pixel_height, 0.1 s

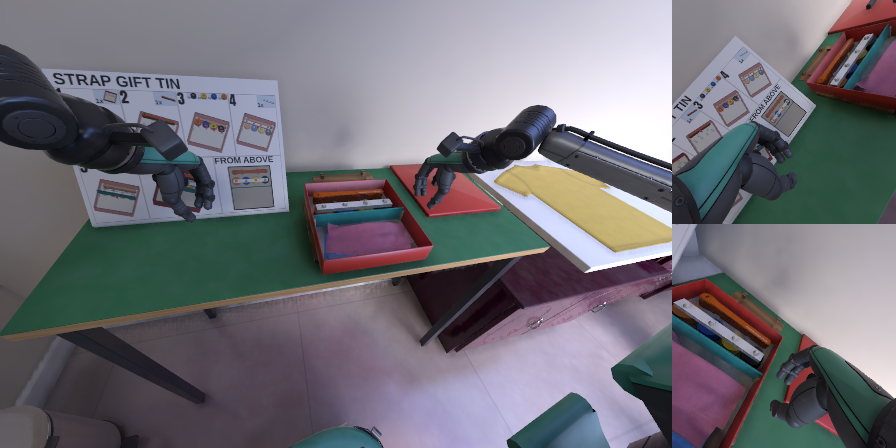R 240 295 423, -1 100 1, -23 -1 97, 30, tips 15 24 125, 24 69 126, 6 69 125, -10 40 66, -22 39 60. L -218 269 298, 0 100 0, -16 0 -99, 20, tips 15 -29 125, 24 -64 125, 6 -65 125, -10 -40 66, -21 -39 59. Base. Head -22 30. Camera 393, 6 69 72, 100 -9 0

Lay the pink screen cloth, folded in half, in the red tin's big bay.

R433186098500500499500t500500500i500500500m500500500r500500500l500500499 L195207124500500500499t500501500i500500499m501501500r500500500l500499500 B500500500
